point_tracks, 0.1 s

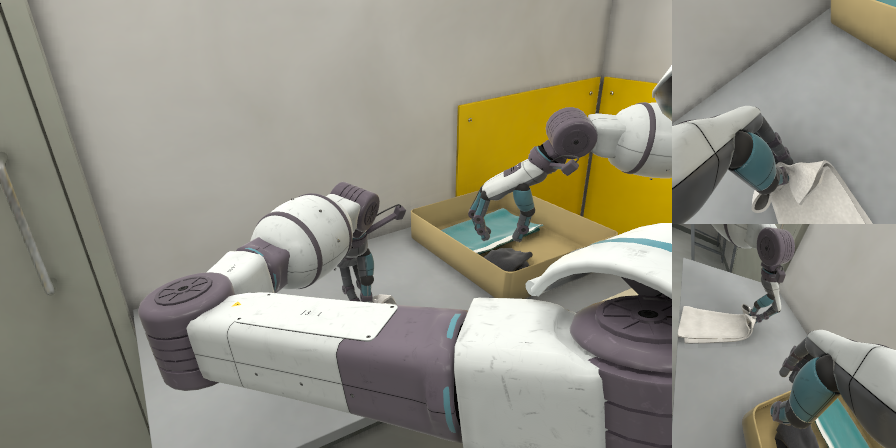R 368 19 1087, 8 90 43, -93 -8 35, 46, tips 21 25 153, 30 91 155, 6 91 154. L 67 176 1101, 25 97 7, 35 -2 -94, 0, tips 13 -43 153, 29 -60 154, 5 -66 156. Base. Camera 704, -8 -90 -44
0: (504.0, 180.9, 1.036)
1: (516.2, 232.7, 1.076)
2: (485.2, 230.2, 1.099)
3: (0.021, 0.025, 0.153)
4: (0.030, 0.091, 0.155)
5: (0.006, 0.091, 0.154)
10: (351.6, 249.9, 1.093)
11: (366.4, 301.8, 1.092)
12: (362.8, 300.7, 1.111)
13: (0.013, -0.043, 0.153)
14: (0.029, -0.060, 0.154)
15: (0.005, -0.066, 0.156)
base: (0.000, 0.000, 0.000)

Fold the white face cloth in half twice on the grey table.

0: (504.1, 180.9, 1.036)
1: (516.2, 232.7, 1.076)
2: (485.2, 230.2, 1.099)
10: (348.0, 245.7, 1.110)
11: (361.7, 296.6, 1.114)
12: (358.1, 295.2, 1.133)
13: (0.025, -0.078, 0.138)
14: (0.028, -0.040, 0.144)
15: (0.007, -0.051, 0.148)
